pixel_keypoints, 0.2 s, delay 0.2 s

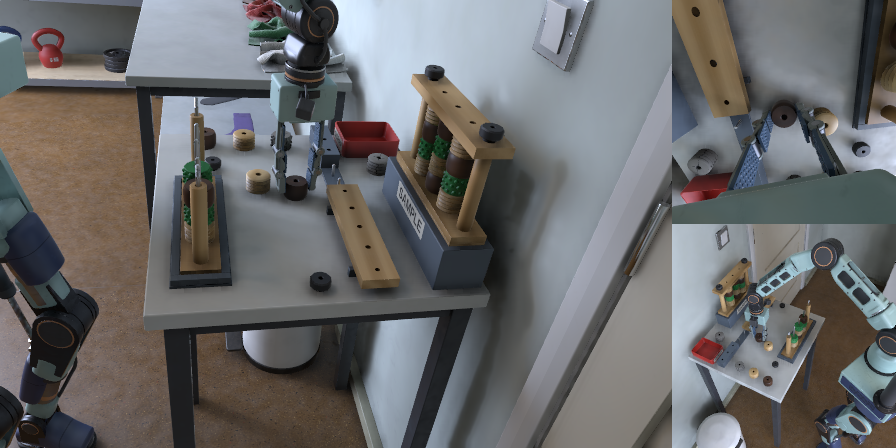R -70 -81 995, -11 82 57, -94 11 -33, 41. Camera 541, 11 -82 -57

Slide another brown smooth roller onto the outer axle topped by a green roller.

R463320486471414485444417488
